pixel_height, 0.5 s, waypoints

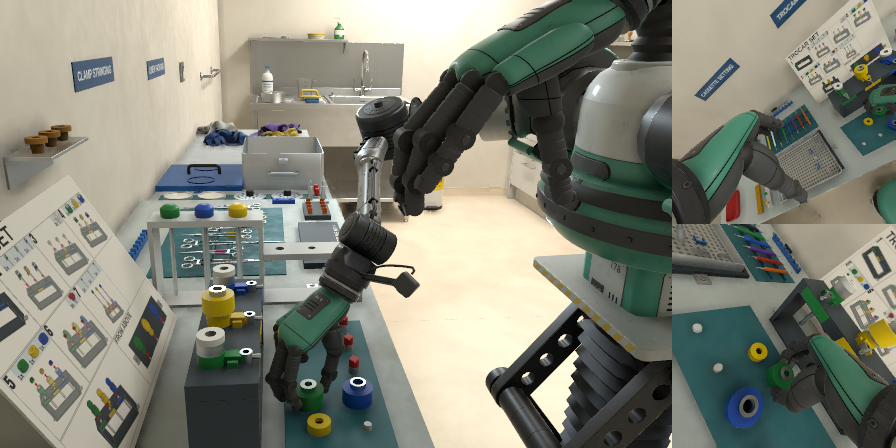R -26 458 646, 0 100 0, -81 0 -59, 33, tips 15 25 123, 24 72 125, 6 72 124, -9 40 63, -21 40 57. L 111 104 392, 0 100 0, 99 0 11, 96, tips 15 12 123, 21 -106 124, 4 -106 125, -13 -107 122, -28 -104 102. Base. Camera 483, 1 32 95, 100 -2 0

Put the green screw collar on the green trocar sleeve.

R311361071497487503484t504540482i497477493m500478492r499500495l500501497 L485189378 B500500500
